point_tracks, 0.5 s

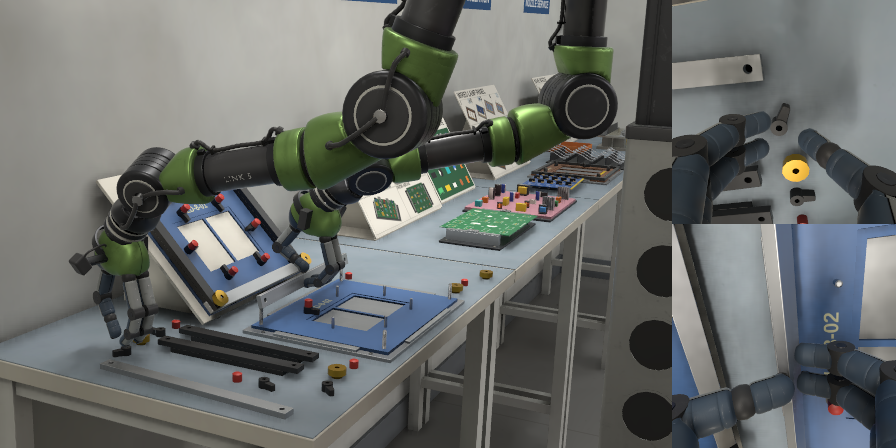R -55 94 1518, -19 93 30, 87 30 -38, 1, tips 0 -3 115, 12 15 135, -12 15 135. L -302 152 1290, -3 98 22, -76 -16 63, 21, tips 0 20 146, 12 -18 147, -12 -18 147. Base. Camera 468, 3 -98 -22
0: (315.1, 212.0, 1.481)
1: (296.6, 277.3, 1.522)
2: (307.4, 281.3, 1.514)
3: (0.000, -0.003, 0.115)
4: (0.012, 0.015, 0.135)
5: (-0.012, 0.015, 0.135)
10: (120.4, 247.9, 1.264)
11: (113.8, 326.3, 1.303)
12: (131.5, 333.0, 1.278)
13: (0.000, 0.020, 0.146)
14: (0.012, -0.018, 0.147)
15: (-0.012, -0.018, 0.147)
base: (0.000, 0.000, 0.000)

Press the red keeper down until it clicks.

0: (314.0, 211.3, 1.482)
1: (295.8, 276.6, 1.522)
2: (306.1, 280.5, 1.515)
3: (0.000, 0.006, 0.119)
4: (0.012, -0.007, 0.121)
5: (-0.012, -0.008, 0.122)
10: (120.5, 247.9, 1.264)
11: (113.8, 326.2, 1.303)
12: (131.6, 333.0, 1.277)
14: (0.012, -0.019, 0.147)
